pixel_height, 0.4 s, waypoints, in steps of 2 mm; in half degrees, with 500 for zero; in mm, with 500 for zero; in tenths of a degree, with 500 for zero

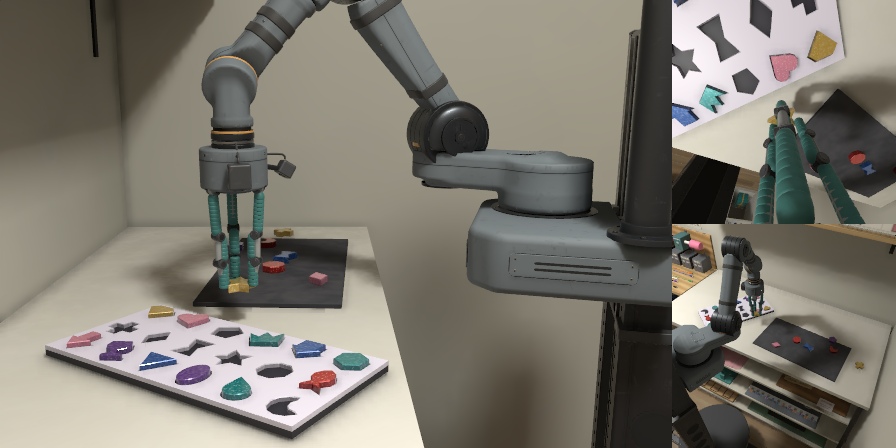R -151 299 1042, 0 100 1, -97 0 25, 34. Base. Camera 1197, 0 20 98, 100 0 0

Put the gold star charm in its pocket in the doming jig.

R230307445500510500491 B500500500
